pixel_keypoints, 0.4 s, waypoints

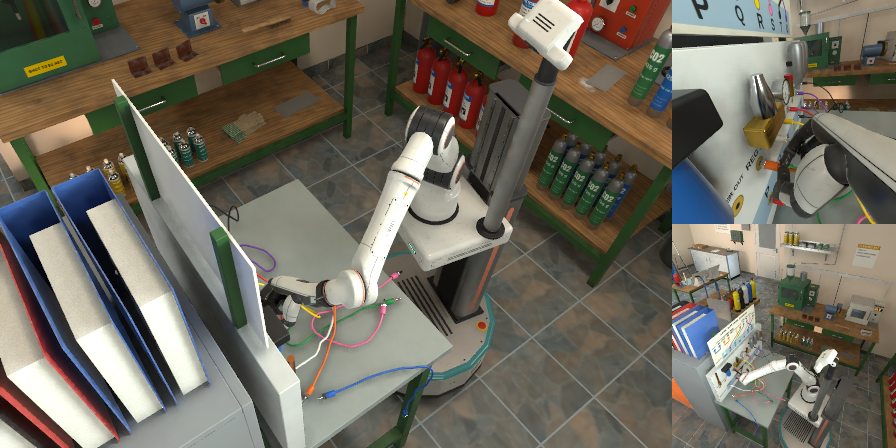R -185 257 1369, -56 77 31, -58 -63 51, 0, tips 25 58 155, 27 78 157, 9 64 88, -15 61 79, -31 59 72. Base. Camera 1409, 1 -64 -77

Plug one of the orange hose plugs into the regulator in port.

R447601495425657496421647496t502522486i503479487m500500500r500500500l501500500 B500500500
